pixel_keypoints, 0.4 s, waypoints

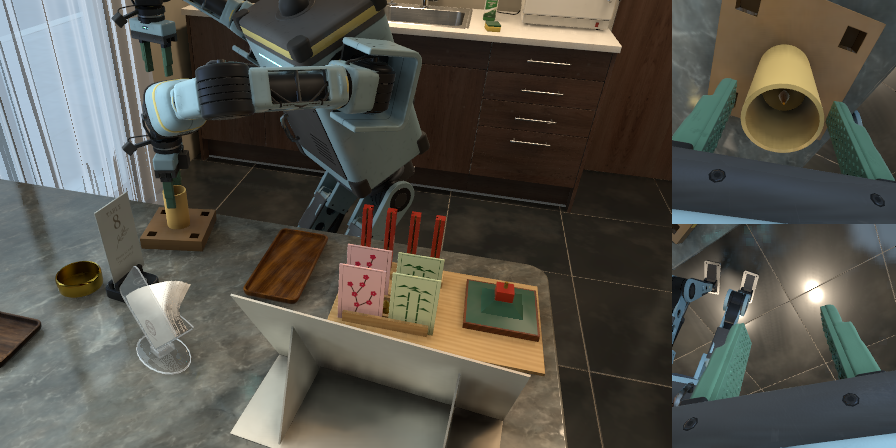R -454 -397 1416, -3 85 53, -87 -29 41, 56. L -393 -70 1345, -2 85 52, -6 -52 85, 72. Base. Camera 783, 3 -85 -53

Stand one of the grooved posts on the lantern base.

R316195500 L347331405357395413350421408 B500500500
